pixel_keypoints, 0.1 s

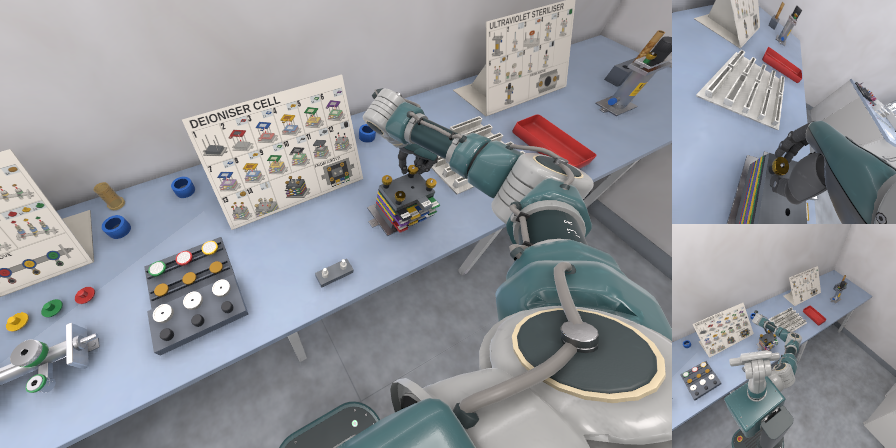R 202 -146 806, 1 56 83, 98 -17 10, 25, tips 15 25 124, 24 65 126, 6 65 126, -9 40 57, -22 40 52. Base. Head -27 55. Camera 713, 0 -57 -82

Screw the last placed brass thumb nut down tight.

R587361501569423493583410509t500498500i499507498m500507499r500500506l500500503 B500500500
